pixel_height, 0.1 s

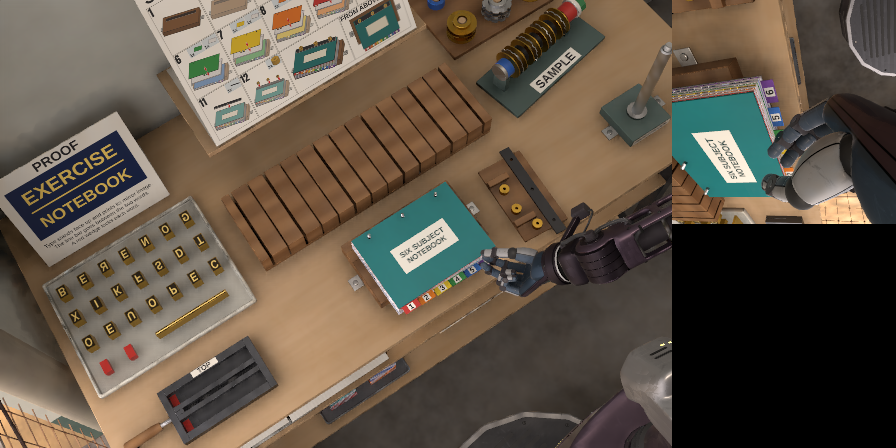R 135 1289 459, -93 16 32, 10 97 -20, 13, tips 12 27 104, 20 52 105, 5 53 105, -8 34 54, -18 32 49. Base. Camera 1413, -8 92 38, 100 9 0

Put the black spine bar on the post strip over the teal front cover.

R491253142500500500500t500499500i500500500m500500500r500500501l500500500 B500500500
